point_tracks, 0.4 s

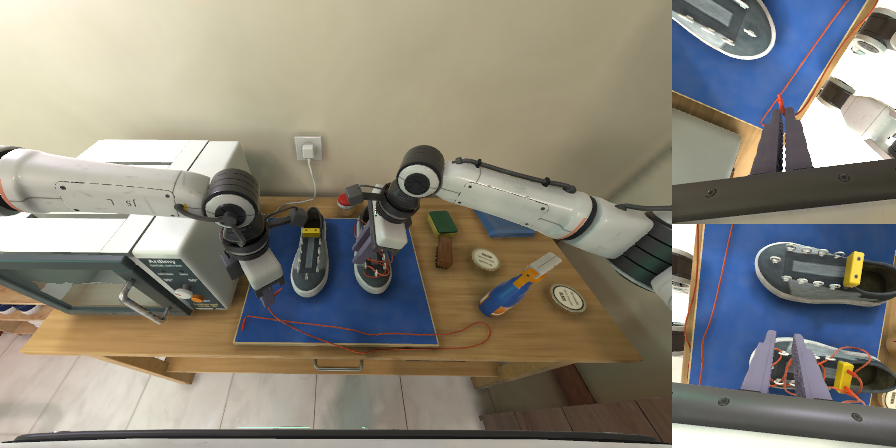R 53 69 550, -28 57 77, 2 -80 60, 22. L -142 152 486, -4 72 70, 59 58 -56, 4. Base. Head 0 49. Camera 609, 0 -66 -75
0: (379.7, 223.4, 0.457)
1: (358.1, 260.6, 0.537)
2: (357.4, 244.9, 0.562)
10: (254.5, 261.6, 0.402)
11: (268.7, 301.1, 0.479)
12: (263.7, 292.2, 0.492)
base: (0.000, 0.000, 0.000)
head: (0.002, 0.850)

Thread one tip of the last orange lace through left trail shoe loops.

0: (379.8, 223.6, 0.457)
1: (358.2, 260.7, 0.537)
2: (357.5, 245.0, 0.562)
10: (212.7, 214.7, 0.340)
11: (238.1, 263.5, 0.425)
12: (239.2, 254.2, 0.437)
head: (0.000, 0.849)
